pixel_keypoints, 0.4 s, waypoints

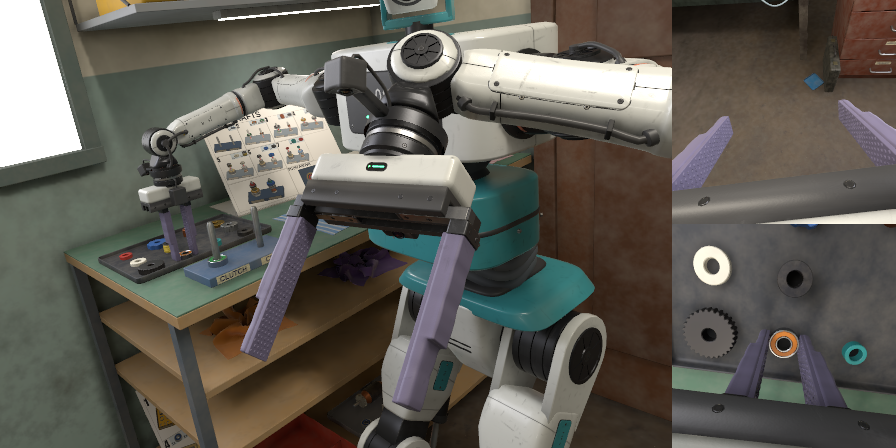R -351 65 1266, 13 94 31, 73 -30 62, 34. L -7 101 396, -33 89 -31, -80 -9 60, 128. Base. Camera 429, -14 -94 -31

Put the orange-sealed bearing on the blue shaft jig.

R334438488335518490354507487 L542488500418672500580748500 B499500500
